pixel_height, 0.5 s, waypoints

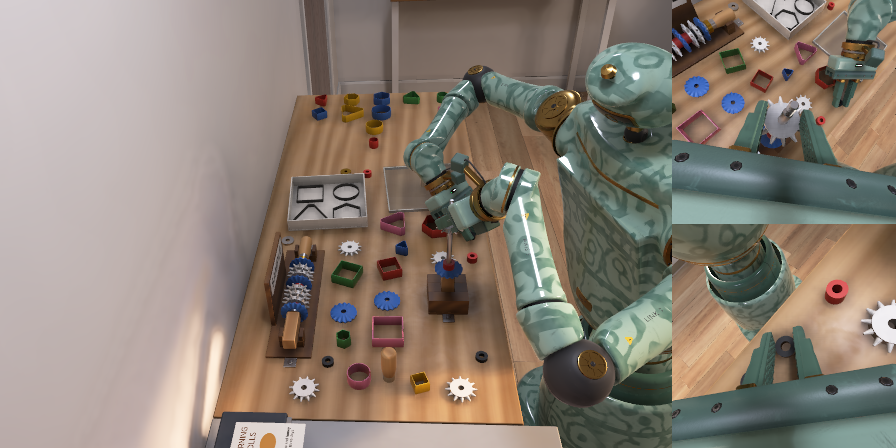R 261 921 1139, 50 71 -49, -70 0 -72, 21. L 174 719 933, -35 71 61, 86 -2 52, 37. Base. Camera 937, -4 61 79, 100 6 0

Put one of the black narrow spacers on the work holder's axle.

R470232013500500500479 L448247146500500500495 B500500500
